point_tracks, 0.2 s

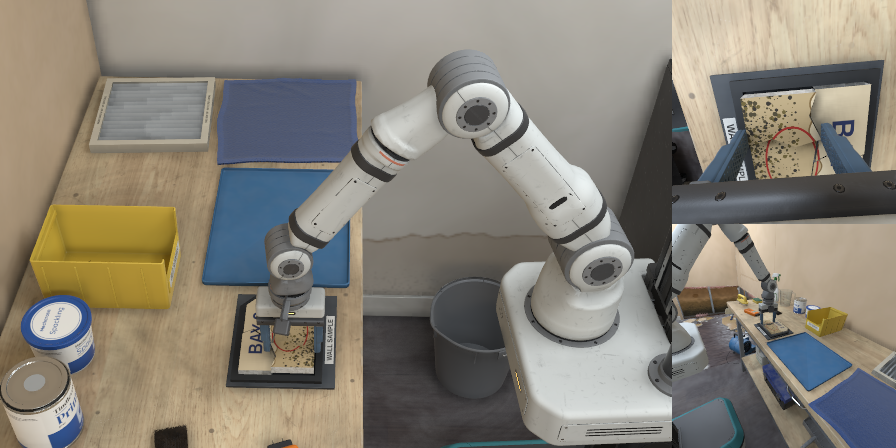R -75 205 1527, -1 73 68, -100 -2 1, 75. Base. Camera 1237, 1 -73 -68
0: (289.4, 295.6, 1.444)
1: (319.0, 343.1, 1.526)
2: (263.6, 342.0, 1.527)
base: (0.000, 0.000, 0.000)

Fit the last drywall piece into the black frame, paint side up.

0: (289.6, 297.4, 1.447)
1: (316.2, 344.7, 1.529)
2: (266.7, 343.7, 1.530)
